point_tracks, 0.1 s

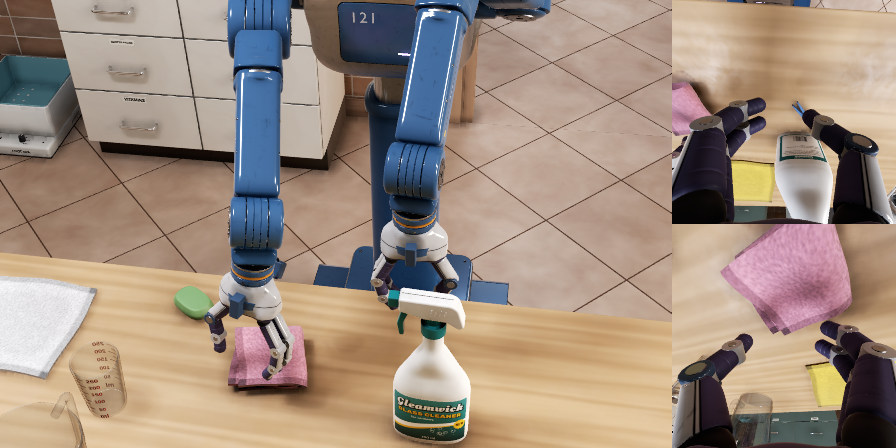R -133 193 1383, -11 83 55, 89 33 -31, 73, tips 0 -44 146, 12 48 147, -12 43 147. L 114 107 1375, 5 75 66, 98 9 -18, 40, tips 0 30 145, 12 -28 147, -12 -28 147. Camera 1113, -5 -75 -66
0: (249.8, 289.4, 1.317)
1: (218.3, 341.9, 1.397)
2: (272.3, 365.3, 1.368)
3: (0.000, -0.044, 0.146)
4: (0.012, 0.048, 0.147)
5: (-0.012, 0.043, 0.147)
10: (413.3, 235.2, 1.296)
11: (433.4, 298.3, 1.369)
12: (392.5, 294.0, 1.380)
13: (0.000, 0.030, 0.145)
14: (0.012, -0.028, 0.147)
15: (-0.012, -0.028, 0.147)

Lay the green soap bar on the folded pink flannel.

0: (242.7, 280.0, 1.320)
1: (215.8, 328.7, 1.409)
2: (263.3, 357.5, 1.369)
3: (0.000, -0.045, 0.146)
4: (0.012, 0.044, 0.146)
5: (-0.012, 0.044, 0.147)
10: (413.3, 235.2, 1.296)
11: (433.4, 298.4, 1.369)
12: (392.6, 294.1, 1.380)
13: (0.000, 0.029, 0.145)
